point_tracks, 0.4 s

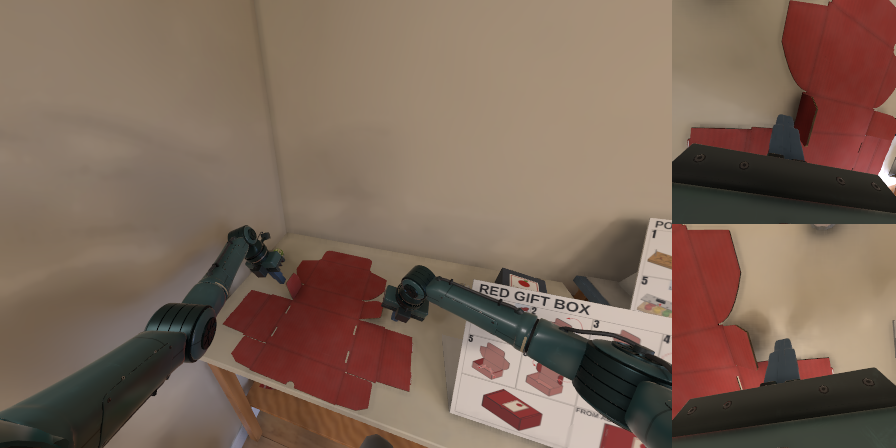R 177 275 667, -6 68 73, 94 30 -19, 0. L -186 188 760, 39 71 59, 89 -12 -44, 0. Base. Camera 1397, 0 -85 -52
0: (406.5, 297.9, 0.579)
1: (391.1, 314.0, 0.669)
2: (397.8, 316.6, 0.665)
10: (259.6, 256.5, 0.689)
11: (282.6, 278.5, 0.755)
12: (278.0, 278.6, 0.764)
base: (0.000, 0.000, 0.000)

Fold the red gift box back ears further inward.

0: (401.4, 298.6, 0.587)
1: (383.9, 312.8, 0.679)
2: (390.3, 315.6, 0.676)
10: (263.5, 257.9, 0.686)
11: (287.5, 279.7, 0.750)
12: (282.6, 279.9, 0.759)
base: (0.000, 0.000, -0.001)
